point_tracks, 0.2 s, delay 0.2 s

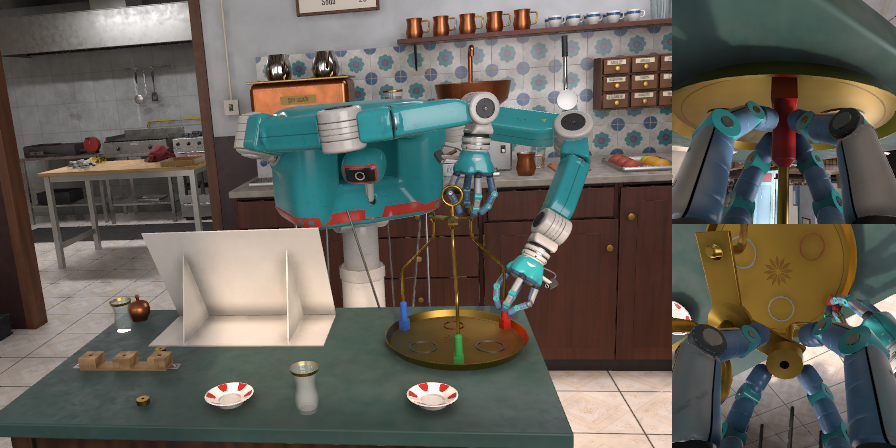R 289 -32 1356, -4 98 18, 100 3 6, 33, tips 0 -23 124, 23 0 123, 0 23 123, -23 0 123. L 385 190 1441, -51 86 -5, 82 47 -33, 12, tips 0 13 122, 15 0 123, 0 -12 123, -12 0 123. Base. Camera 575, -7 -97 -22
0: (474.0, 152.1, 1.334)
1: (457.4, 207.8, 1.355)
2: (481.6, 208.6, 1.358)
3: (0.000, -0.023, 0.124)
4: (0.023, 0.000, 0.123)
5: (0.000, 0.023, 0.123)
6: (-0.023, 0.000, 0.123)
10: (530.2, 261.2, 1.446)
11: (510.3, 310.1, 1.435)
12: (497.8, 303.0, 1.446)
13: (0.000, 0.013, 0.122)
14: (0.015, 0.000, 0.123)
15: (0.000, -0.012, 0.123)
16: (-0.012, 0.000, 0.123)
base: (0.000, 0.000, 0.000)

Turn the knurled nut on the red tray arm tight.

0: (476.0, 142.7, 1.333)
1: (458.8, 198.1, 1.361)
2: (484.7, 199.8, 1.349)
3: (0.000, -0.024, 0.124)
10: (530.2, 263.3, 1.448)
11: (508.0, 310.8, 1.438)
12: (499.9, 306.1, 1.445)
13: (0.000, -0.009, 0.107)
14: (-0.018, 0.002, 0.098)
15: (0.002, 0.019, 0.098)
16: (0.020, 0.002, 0.096)
